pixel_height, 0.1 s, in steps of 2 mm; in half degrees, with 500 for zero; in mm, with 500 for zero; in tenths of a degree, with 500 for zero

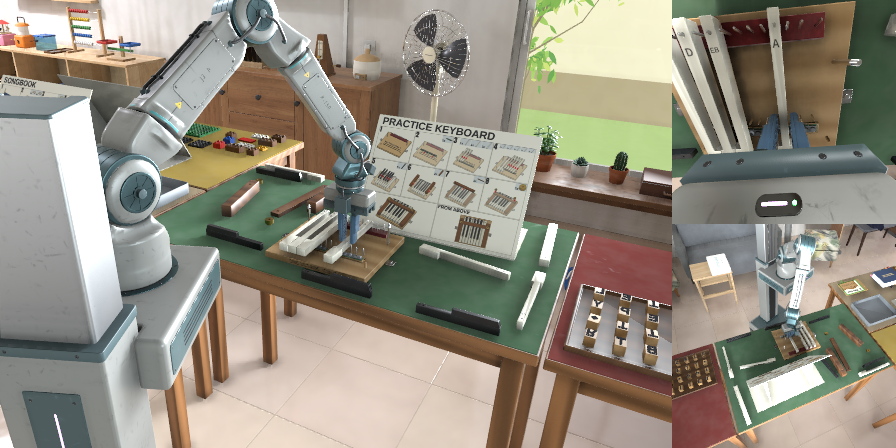R 41 600 1193, 0 100 -1, 89 0 -46, 17. Base. Camera 1431, 1 43 90, 100 -2 0

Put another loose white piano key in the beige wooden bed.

R347232420 B500500500
